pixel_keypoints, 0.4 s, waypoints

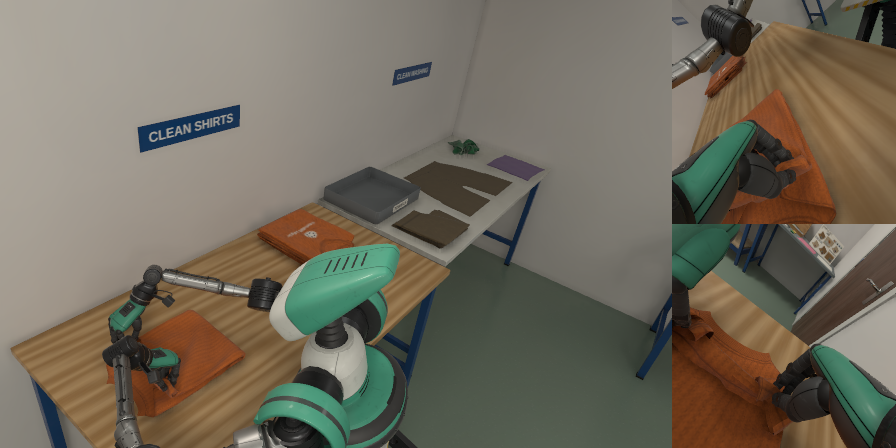R -609 355 1414, -12 86 50, -62 33 -71, 0, tips 16 37 124, 23 52 126, 3 52 126, -12 47 122, -28 49 109. L -459 438 1316, -11 85 52, -62 35 -71, 1, tips 15 -36 125, 23 -52 126, 3 -53 126, -13 -48 121, -28 -49 109. Base. Camera 1964, 11 -85 -51

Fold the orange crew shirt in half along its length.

R289641504t503531485i497482492m501490495r500501500l500501500 L330698508331745510335741506t504467485i496518491m501510495r500500500l500500500 B500500500
